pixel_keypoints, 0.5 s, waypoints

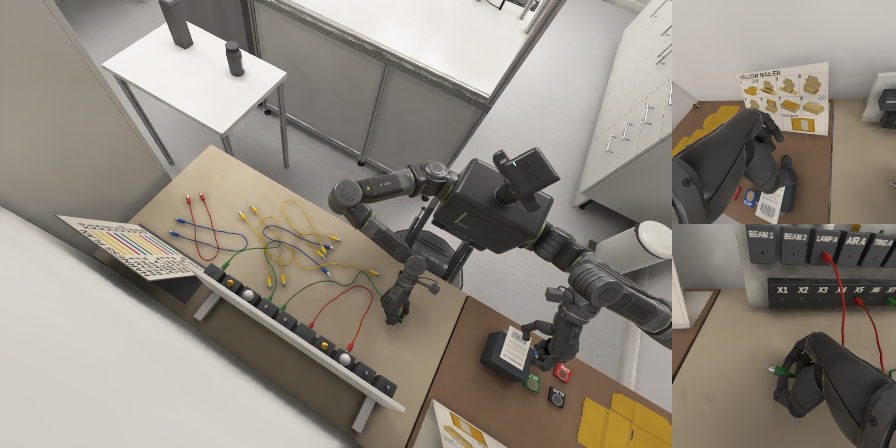R 212 328 1068, 21 78 59, -83 46 -31, 1, tips 18 34 106, 18 57 108, 6 44 64, -10 40 58, -21 40 52. L 467 303 777, -37 42 83, -5 -90 43, 12, tips 17 -28 106, 17 -66 108, 7 -43 74, -10 -40 66, -22 -39 59. Base. Camera 1105, 9 -44 -89

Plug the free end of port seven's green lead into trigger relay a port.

R557608495562641494560644497t502510495i502490495m500501498r499501499l500501499 L735673500684669502689695498t500500500i500500500m500500500r500500500l500500500 B500500500
